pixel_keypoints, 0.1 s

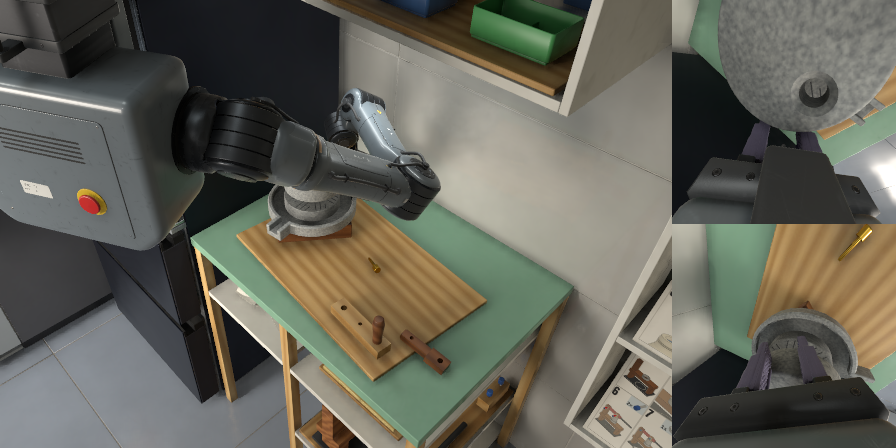R 22 -106 1510, 5 50 86, -29 83 -47, 38. L -145 -140 1547, 12 53 84, -27 83 -48, 39. Base. Camera 1125, 1 -74 -67

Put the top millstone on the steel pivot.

R502389498504419498498442501 L439372492449428493455405490 B502506504
